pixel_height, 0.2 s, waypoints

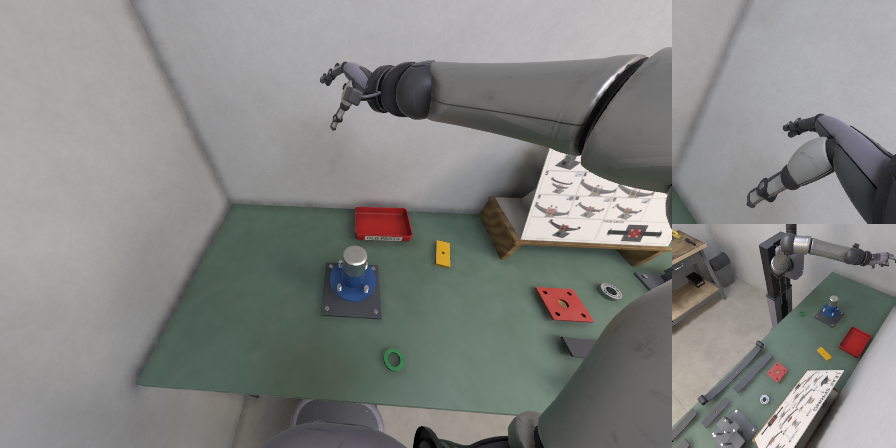R -11 177 483, -60 71 37, -16 -56 81, 81, tips 13 -11 103, 20 89 104, 5 90 105, -8 34 55. Base. Head 4 49. Camera 646, 0 75 66, 100 0 0

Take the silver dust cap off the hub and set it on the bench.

R330119431478539515500t500500500i500500500m499500500r500500501 B500501500
